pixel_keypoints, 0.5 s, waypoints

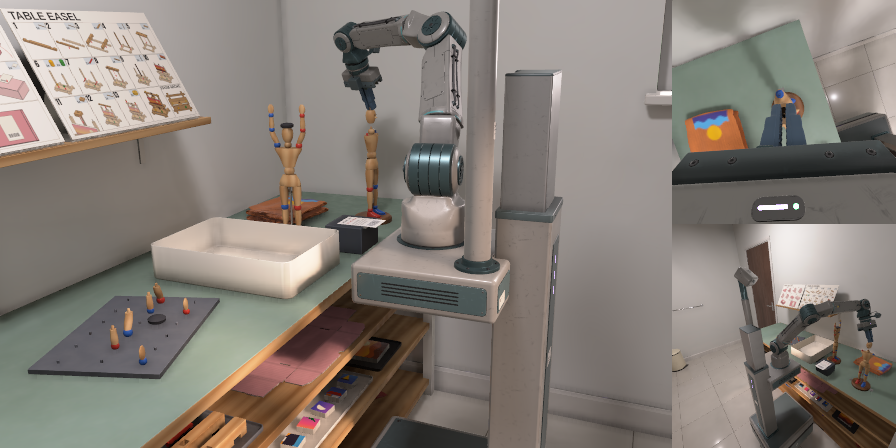R 106 -364 1992, 31 76 57, 76 16 -63, 5. Base. Camera 564, -3 -96 -27

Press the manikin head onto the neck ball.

R523272501531324500536325503 B500500500
